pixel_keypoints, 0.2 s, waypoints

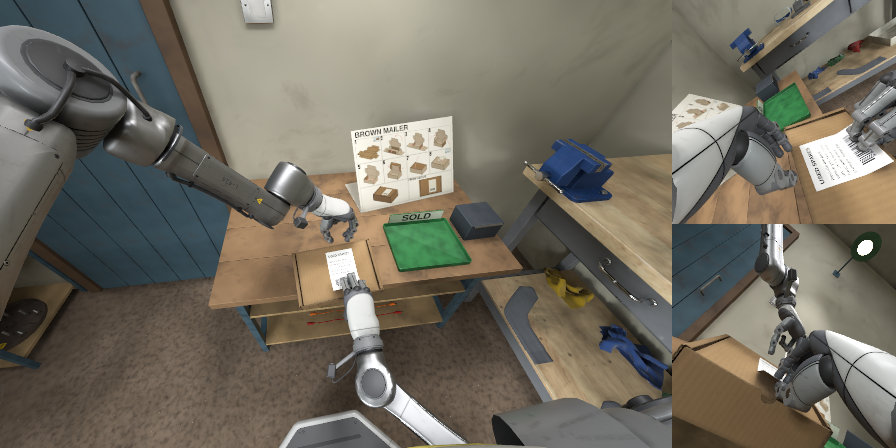R 30 166 662, -13 -25 96, -8 -96 -27, 2, tips 18 46 131, 25 65 135, 7 64 135, -11 44 67. L 8 37 701, 2 69 73, -96 23 -19, 29, tips 15 -28 135, 25 -73 136, 7 -73 135, -11 -44 71. Base. Head -9 46. Camera 668, 0 -70 -72

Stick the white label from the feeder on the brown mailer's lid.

R519630505510599507510582503t498489503i500500500m500499500r500500502 L502487483494536485511529485t500500500i501500499m500500500r500500500 B500500500
